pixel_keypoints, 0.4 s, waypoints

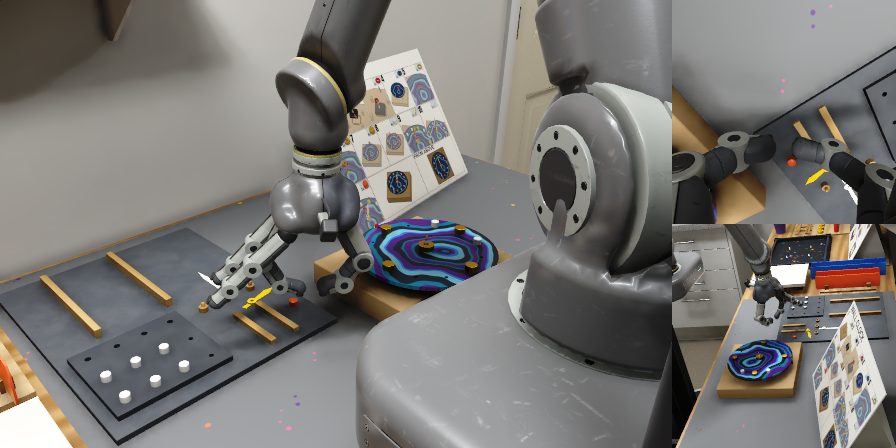R -34 91 835, -6 90 44, -99 1 -16, 14, tips 0 -20 158, 30 124 158, 0 17 160, -30 121 160. Base. Camera 529, -1 -90 -44

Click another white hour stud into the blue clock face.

R352541416373666422342668423t500500500i500501499m500499500r500504496 B500500500
